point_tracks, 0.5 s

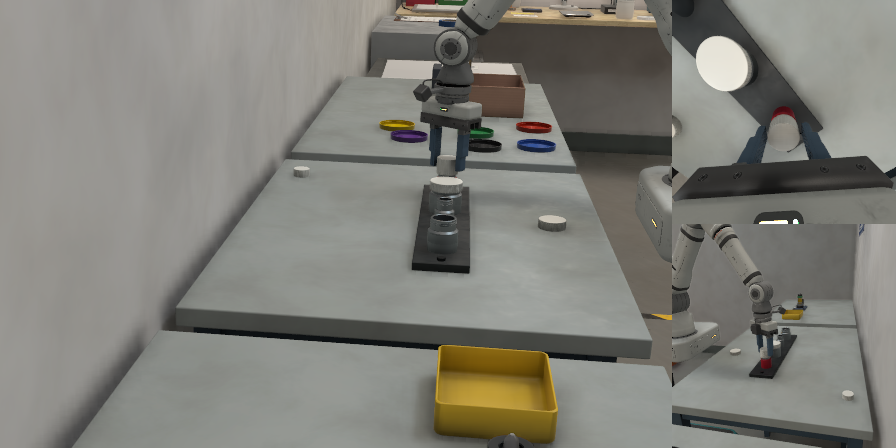R 217 -120 1922, -3 95 30, -75 -23 63, 49. Base. Camera 539, 2 -95 -30
0: (451.0, 99.9, 1.885)
1: (461.3, 164.4, 1.900)
2: (432.4, 157.8, 1.943)
base: (0.000, 0.000, 0.000)

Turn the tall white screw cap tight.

0: (450.8, 99.6, 1.885)
1: (458.8, 163.4, 1.905)
2: (434.7, 158.2, 1.938)
